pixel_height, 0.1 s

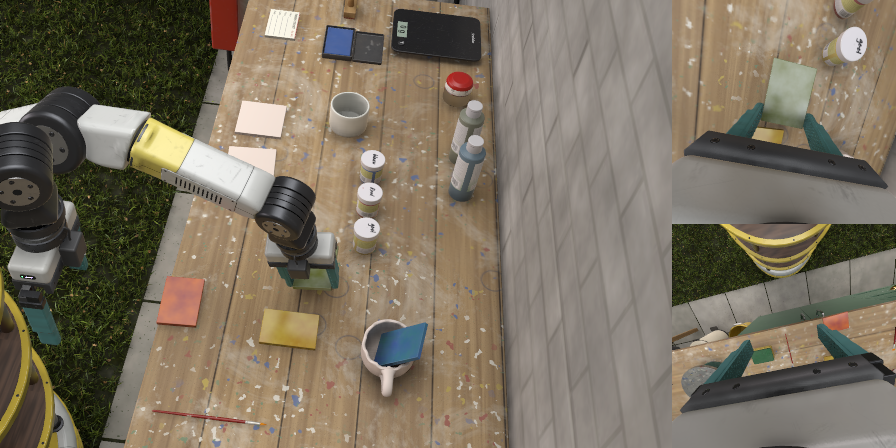R -301 917 584, 0 100 0, 10 0 100, 110. L 44 1151 793, 20 96 18, 98 -18 -12, 69. Camera 1211, 6 78 62, 100 -7 0

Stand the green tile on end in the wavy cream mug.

R063296295500500500500 L317278080493488489491
